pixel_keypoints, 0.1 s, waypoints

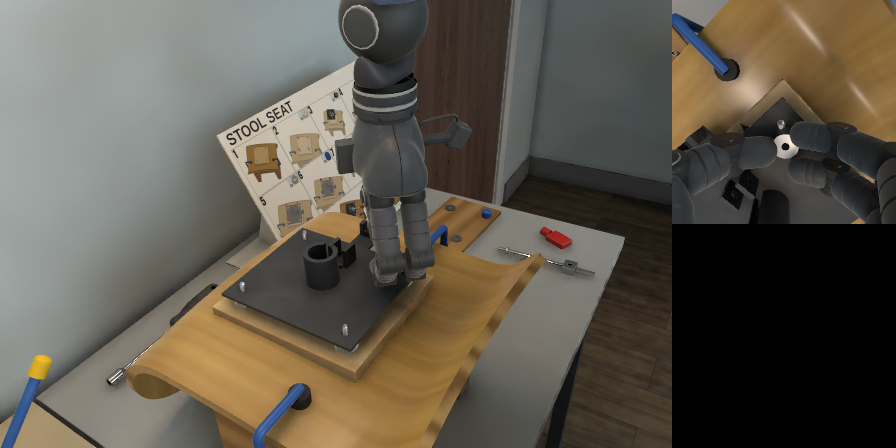R 60 43 638, 7 83 55, 17 53 -83, 8, tips 0 -17 159, 15 14 160, -15 14 160. Base. Camera 625, -7 -84 -54

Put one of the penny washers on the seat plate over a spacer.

R563407513561543504567558515t500503498i500498499m500498499 B500500500
